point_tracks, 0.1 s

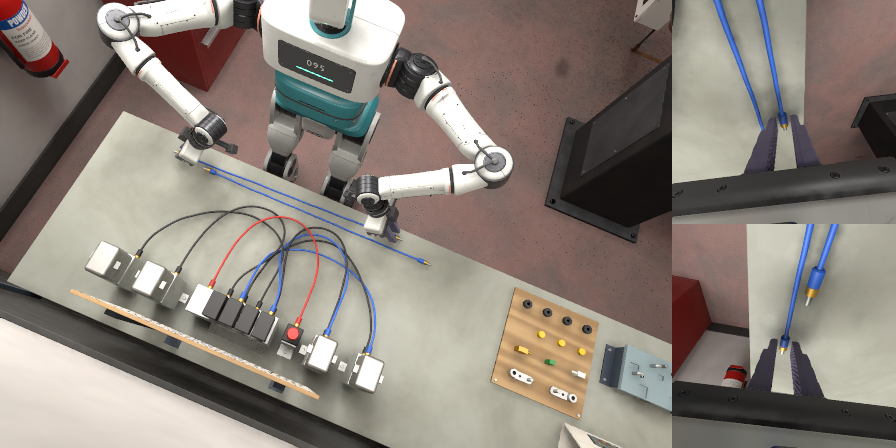R -459 -214 1302, -57 9 82, -33 88 -33, 21. L 173 31 1301, 36 45 82, 34 -88 33, 21. Base. Camera 1241, 12 -31 -94
0: (193.6, 141.6, 1.203)
1: (184.6, 145.5, 1.308)
2: (178.3, 157.0, 1.295)
10: (381.9, 214.8, 1.203)
11: (395.0, 227.3, 1.308)
12: (390.9, 239.6, 1.294)
base: (0.000, 0.000, 0.000)

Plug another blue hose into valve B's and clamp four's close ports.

0: (194.1, 142.6, 1.211)
1: (185.1, 146.6, 1.316)
2: (178.9, 158.0, 1.302)
10: (381.3, 215.6, 1.210)
11: (394.3, 228.0, 1.315)
12: (390.2, 240.2, 1.302)
